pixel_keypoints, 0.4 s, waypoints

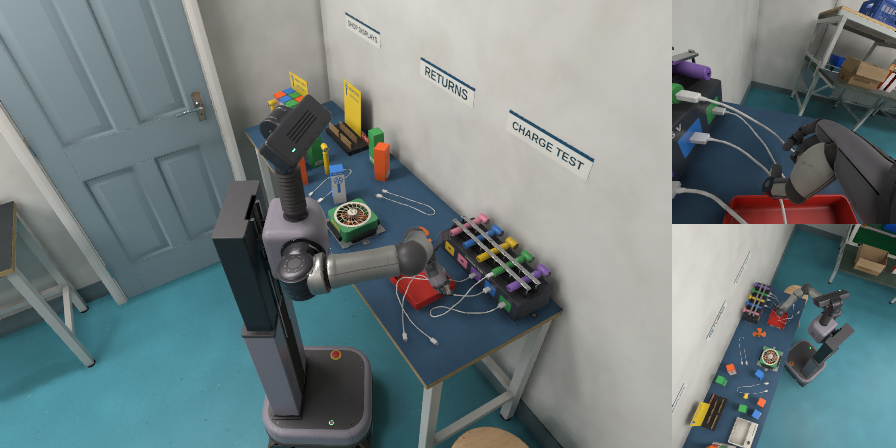R 365 205 1467, 59 57 56, 3 69 -73, 13, tips 14 21 90, 14 58 92, 5 36 62, -8 34 55. Base. Camera 1260, -9 -72 -69

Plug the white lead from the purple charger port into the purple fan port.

R584587491601621481596635480t500499500i500500500m500500500r500500500 B500500500
